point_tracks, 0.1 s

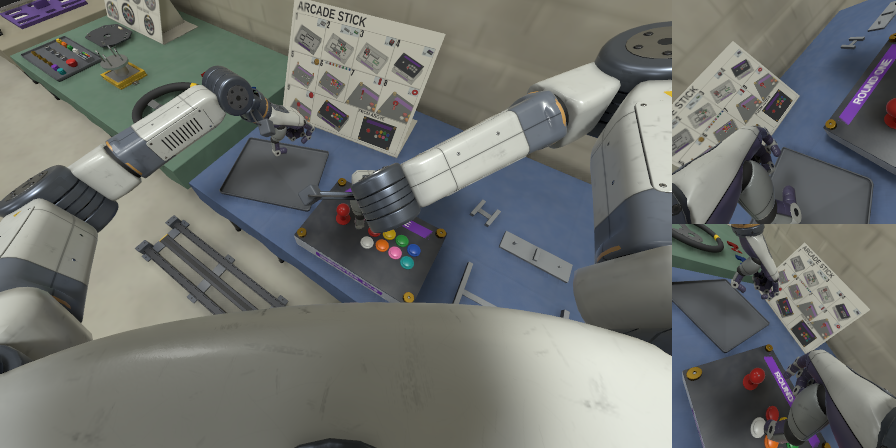R 50 -33 537, -1 47 88, 4 -88 47, 42, tips 15 8 124, 15 86 126, 6 43 74, -9 40 66, -21 39 60. L -111 -203 657, 0 47 88, -80 53 -29, 28, tips 16 -17 107, 16 -77 108, 7 -43 74, -10 -40 66, -21 -39 59. Base. Head -3 62. Camera 648, 0 -47 -88
0: (364.1, 171.9, 0.431)
1: (357.8, 220.3, 0.522)
2: (357.6, 196.2, 0.552)
3: (0.015, 0.008, 0.124)
4: (0.015, 0.086, 0.126)
5: (0.006, 0.043, 0.074)
6: (-0.009, 0.040, 0.066)
7: (-0.021, 0.039, 0.060)
10: (285.9, 107.9, 0.552)
11: (285.9, 151.5, 0.651)
12: (301.1, 143.7, 0.664)
13: (0.016, -0.017, 0.107)
14: (0.016, -0.077, 0.108)
15: (0.007, -0.043, 0.074)
16: (-0.010, -0.040, 0.066)
17: (-0.021, -0.039, 0.059)
base: (0.000, 0.000, 0.000)
head: (-0.050, 1.081)

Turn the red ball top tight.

0: (370.1, 174.7, 0.417)
1: (362.8, 224.1, 0.508)
2: (362.3, 199.3, 0.537)
6: (-0.010, 0.040, 0.065)
10: (285.8, 107.9, 0.552)
11: (285.8, 151.5, 0.651)
12: (301.0, 143.6, 0.665)
13: (0.016, -0.017, 0.106)
15: (0.007, -0.043, 0.073)
17: (-0.022, -0.039, 0.059)
